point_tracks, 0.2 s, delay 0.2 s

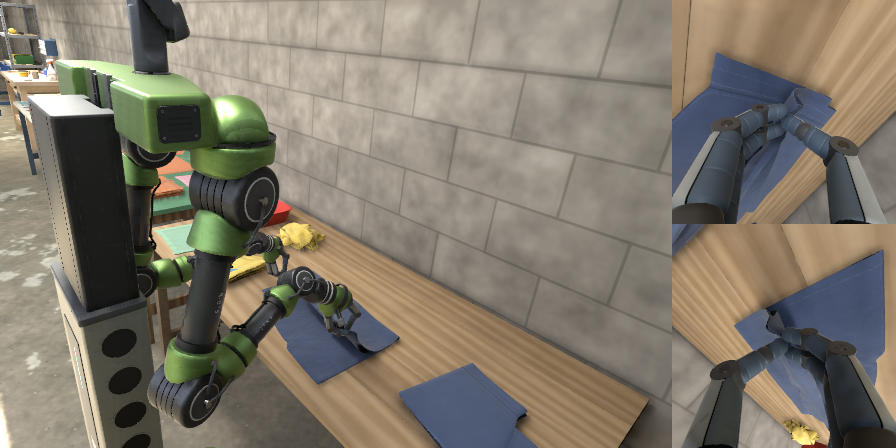R 27 283 1182, 25 74 62, -92 38 -7, 0, tips 0 -5 141, 12 7 145, -12 6 145. L -188 172 1541, 25 74 62, 45 -66 61, 0, tips 0 6 142, 12 -5 144, -12 -6 144. Base. Camera 850, 7 -92 -39
0: (333.6, 298.5, 1.108)
1: (348.2, 324.9, 1.183)
2: (341.5, 327.8, 1.181)
3: (0.000, -0.005, 0.141)
4: (0.012, 0.007, 0.145)
5: (-0.012, 0.006, 0.145)
10: (270.9, 247.4, 1.466)
11: (283.8, 269.1, 1.547)
12: (280.9, 273.2, 1.535)
13: (0.000, 0.006, 0.142)
14: (0.012, -0.005, 0.144)
15: (-0.012, -0.006, 0.144)
base: (0.000, 0.000, 0.000)

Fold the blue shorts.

0: (315.5, 326.8, 1.101)
1: (335.0, 347.6, 1.180)
2: (328.5, 350.9, 1.180)
3: (0.000, 0.014, 0.130)
4: (0.012, -0.010, 0.137)
5: (-0.012, -0.011, 0.136)
10: (262.9, 257.7, 1.460)
11: (279.2, 276.1, 1.545)
12: (276.5, 280.6, 1.534)
13: (0.000, -0.013, 0.131)
14: (0.012, 0.008, 0.136)
15: (-0.012, 0.010, 0.136)
